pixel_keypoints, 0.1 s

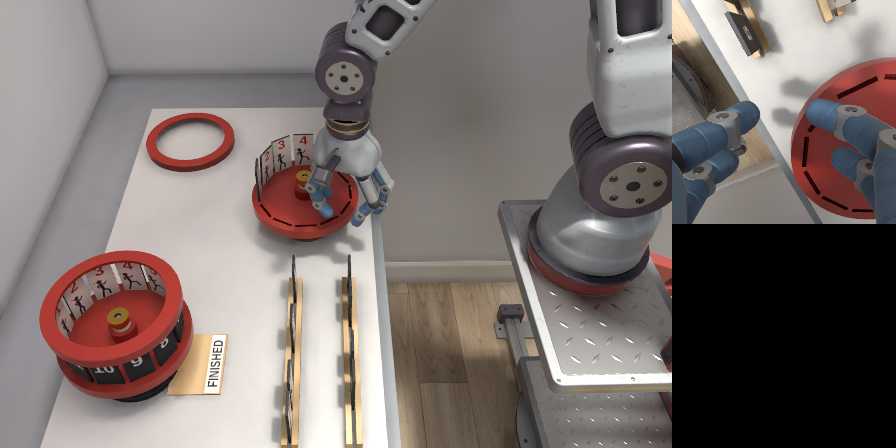R 17 -27 948, 1 70 72, -92 -28 28, 29, tips 18 -23 146, 18 23 147, -18 41 147, -18 -41 146. Base. Camera 807, 0 -70 -72

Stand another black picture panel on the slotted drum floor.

R519419479533510487503506476t500500500i500500500m500500500r500500500 B500500500
